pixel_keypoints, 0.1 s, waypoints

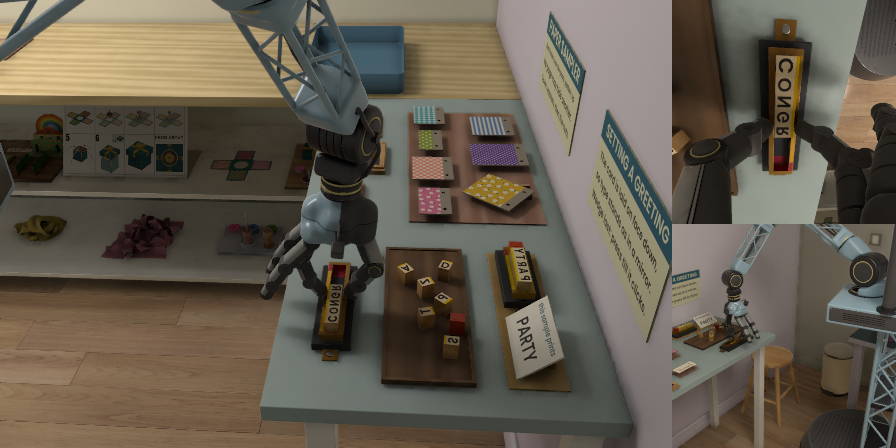R -1 97 1084, -5 82 57, -100 -9 5, 25, tips 0 -26 176, 30 105 171, 0 23 179, -30 106 171. Base. Camera 731, -3 -83 -56

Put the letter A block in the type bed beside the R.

R503497499514593500483587500t500499500i500516490m500503500r500514490 B499500500
